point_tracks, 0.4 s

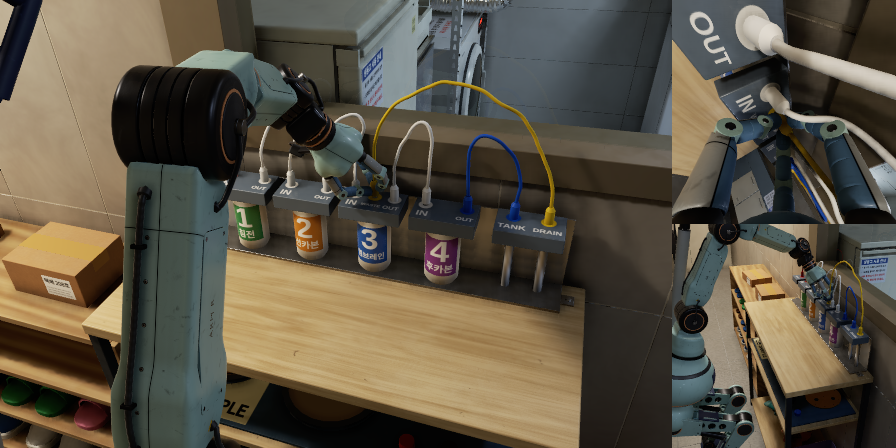R 63 -69 1046, 58 48 66, 67 -74 -6, 10, tips 0 -12 144, 10 6 146, -13 6 146. Base. Camera 718, -5 -82 -57
0: (331.4, 145.6, 0.966)
1: (365.2, 190.0, 1.047)
2: (376.6, 177.6, 1.045)
3: (0.000, -0.012, 0.144)
4: (0.010, 0.006, 0.146)
5: (-0.013, 0.006, 0.146)
base: (0.000, 0.000, 0.000)

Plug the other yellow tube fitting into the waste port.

0: (335.3, 145.0, 0.965)
1: (363.5, 193.0, 1.048)
2: (380.0, 176.6, 1.046)
3: (0.000, -0.020, 0.147)
4: (0.017, 0.010, 0.146)
5: (-0.017, 0.010, 0.146)
